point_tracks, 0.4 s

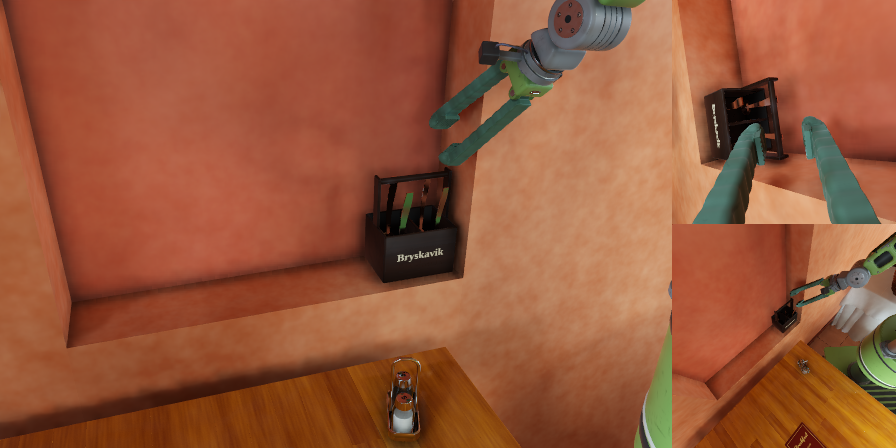R 194 -149 1064, -41 35 84, -21 -93 29, 45. Camera 644, 0 -89 -45
0: (491.4, 100.0, 0.963)
1: (452.7, 153.4, 1.054)
2: (442.9, 119.5, 1.073)

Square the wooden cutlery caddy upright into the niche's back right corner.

0: (493.3, 97.1, 0.959)
1: (454.5, 151.2, 1.050)
2: (444.5, 117.2, 1.069)
